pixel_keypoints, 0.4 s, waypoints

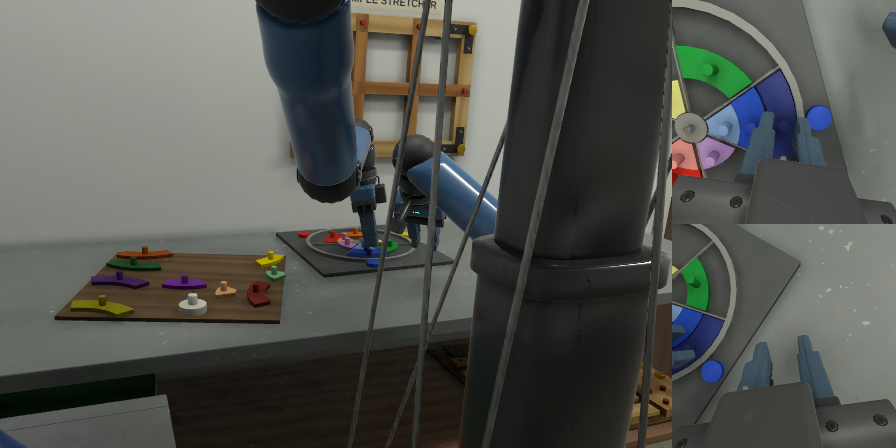R 179 34 1183, 19 68 70, 91 14 -39, 28. L 75 33 1266, 17 96 23, -10 25 -96, 21. Base. Camera 409, 4 -97 -26

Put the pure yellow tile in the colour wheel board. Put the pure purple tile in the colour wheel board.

R582460500 L514427482524513482522504488 B500500500
